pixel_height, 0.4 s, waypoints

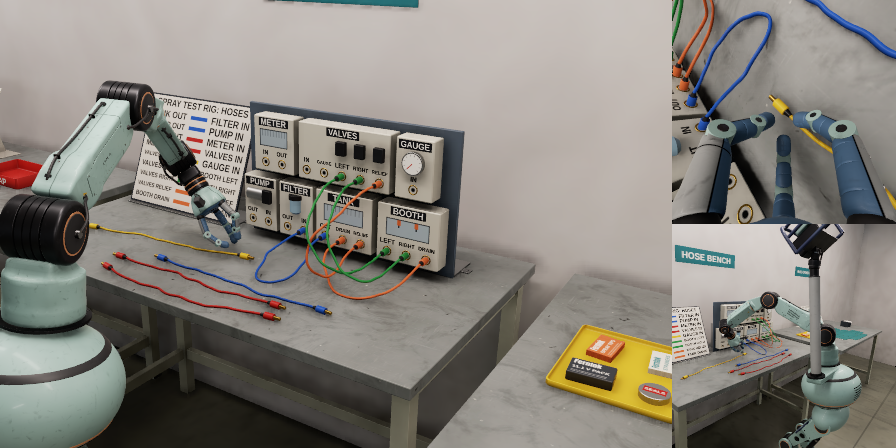R -266 698 1770, 56 78 -29, -69 63 35, 25, tips 0 -21 146, 18 10 147, -18 10 147. Base. Camera 748, 0 35 94, 100 -1 0

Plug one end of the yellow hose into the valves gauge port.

R243247031488503478499t500501500i501499500m501499499
